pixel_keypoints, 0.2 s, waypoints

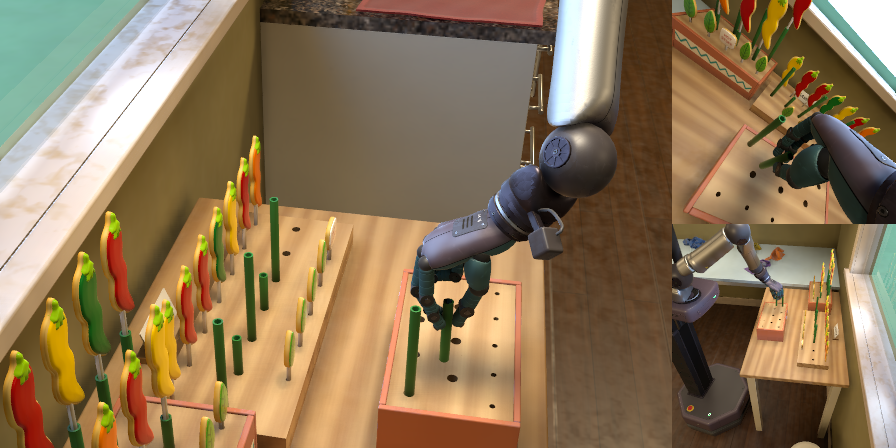R 127 104 1072, -2 83 55, -99 -11 13, 4, tips 14 36 125, 23 55 125, 6 54 125, -10 41 62, -21 40 56. Base. Camera 863, 2 -83 -56

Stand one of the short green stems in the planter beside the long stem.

R628529508627658509610655508t502504499i500498500m500499500r500500501l500500500 B500501500
